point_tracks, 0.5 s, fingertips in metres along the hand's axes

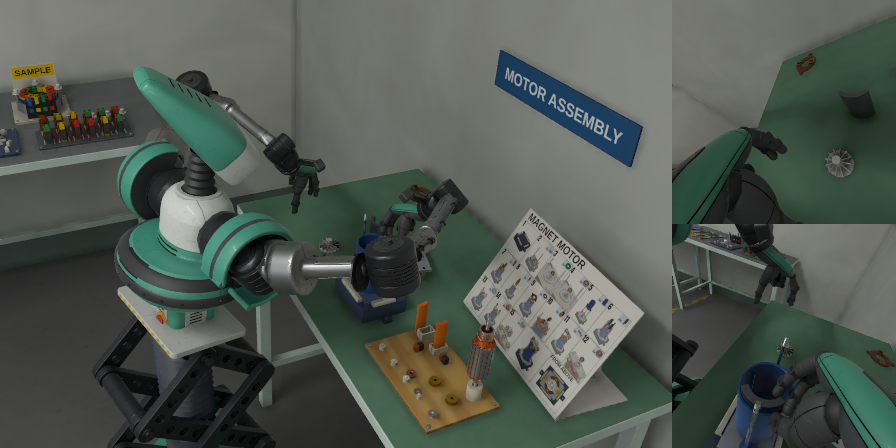R 128 45 1736, -38 84 39, -39 -53 75, 9, tips 15 35 124, 25 66 126, 5 52 121, -10 42 59, -22 40 54. L -85 -64 1924, -4 84 54, -44 47 -76, 88, tips 15 5 125, 24 -98 126, 6 -99 125, -10 -40 66, -22 -39 59. Base. Camera 1161, 3 -84 -54
0: (408.6, 199.4, 1.688)
1: (390.6, 244.9, 1.725)
2: (385.3, 238.4, 1.746)
3 thumb: (0.015, 0.035, 0.124)
4 index: (0.025, 0.066, 0.126)
5 middle: (0.005, 0.052, 0.121)
6 ring: (-0.010, 0.042, 0.059)
7 little: (-0.022, 0.040, 0.054)
10: (304.0, 159.5, 1.858)
11: (293.3, 208.3, 1.882)
12: (312.6, 190.3, 1.965)
13 thumb: (0.015, 0.005, 0.125)
14 index: (0.024, -0.098, 0.126)
15 middle: (0.006, -0.099, 0.125)
16 ring: (-0.010, -0.040, 0.066)
17 little: (-0.022, -0.039, 0.059)
base: (0.000, 0.000, 0.000)

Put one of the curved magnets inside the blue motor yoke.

0: (408.0, 199.4, 1.689)
1: (391.2, 246.3, 1.721)
2: (383.6, 237.1, 1.751)
3 thumb: (0.015, 0.031, 0.124)
4 index: (0.023, 0.062, 0.126)
5 middle: (0.008, 0.072, 0.127)
6 ring: (-0.010, 0.040, 0.065)
7 little: (-0.021, 0.039, 0.059)
10: (303.9, 159.4, 1.859)
11: (293.2, 208.3, 1.883)
12: (312.5, 190.3, 1.965)
14 index: (0.024, -0.099, 0.126)
17 little: (-0.022, -0.039, 0.060)
